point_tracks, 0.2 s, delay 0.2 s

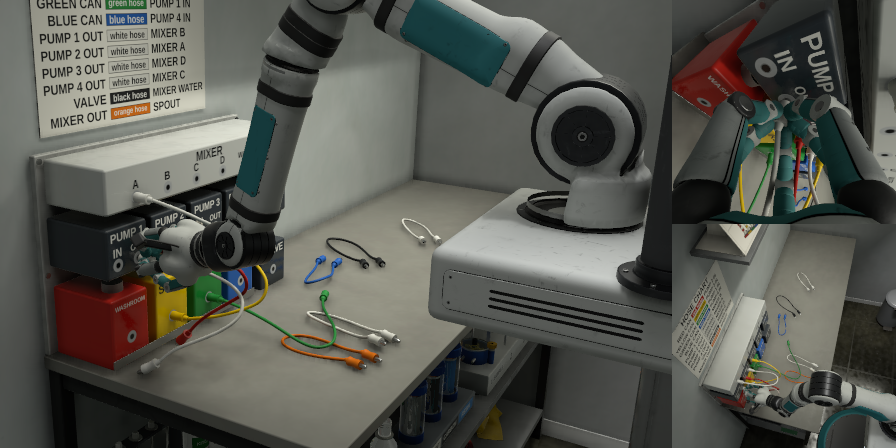R -309 58 1318, -70 12 70, 60 -43 68, 14, tips 0 -15 145, 12 -4 144, 7 10 144, -10 15 146, -18 -5 146. Base. Camera 641, 3 -96 -29
0: (192.6, 250.4, 1.234)
1: (143.8, 261.9, 1.306)
2: (159.1, 252.7, 1.329)
3: (0.000, -0.015, 0.145)
4: (0.012, -0.004, 0.144)
5: (0.007, 0.010, 0.144)
6: (-0.010, 0.015, 0.146)
7: (-0.018, -0.005, 0.146)
base: (0.000, 0.000, 0.000)

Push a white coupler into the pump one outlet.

0: (191.9, 251.1, 1.238)
1: (141.7, 259.2, 1.309)
2: (155.0, 251.3, 1.329)
3: (0.000, -0.014, 0.145)
4: (0.012, -0.004, 0.143)
6: (-0.007, 0.010, 0.144)
7: (-0.013, -0.004, 0.144)
